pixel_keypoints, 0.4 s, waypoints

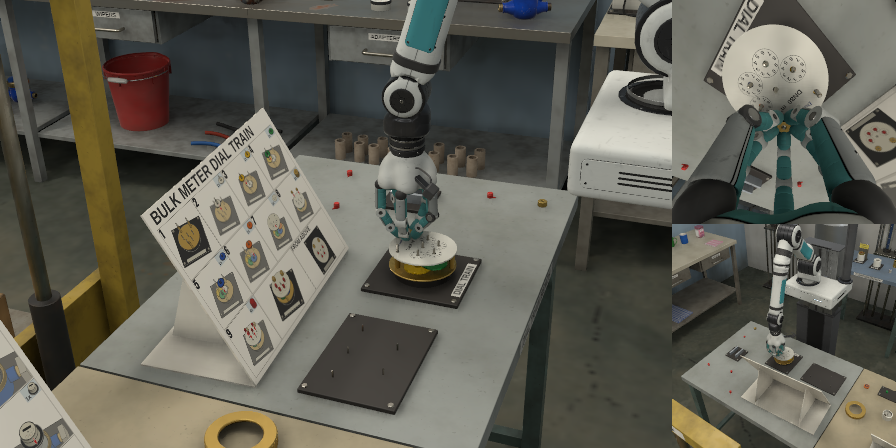R 125 9 1620, 4 88 48, -82 -24 52, 13, tips 0 -14 146, 13 -5 146, 9 11 146, -9 12 146, -14 -4 147. Base. Camera 852, -4 -88 -47

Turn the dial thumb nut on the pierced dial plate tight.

R570413500571511499569503500t500507496i490504494m493491494r506492494l513501493 B500500500
